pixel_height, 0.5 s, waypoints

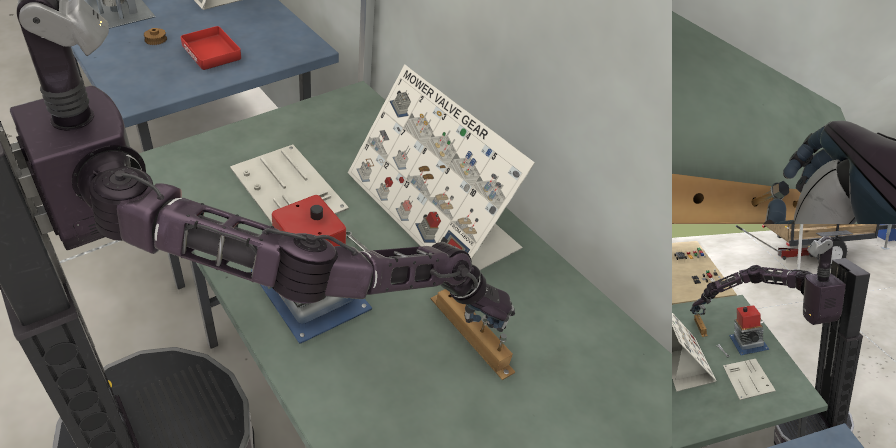R 293 1008 762, 0 100 0, 100 0 0, 12, tips 14 22 90, 14 57 92, 5 37 62, -8 34 56, -18 33 50. Base. Camera 1080, 1 70 71, 100 -1 0

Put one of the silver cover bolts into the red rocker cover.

R485321072500499500491t501505500i501492500m500500501r499500500l500500500 B500500500
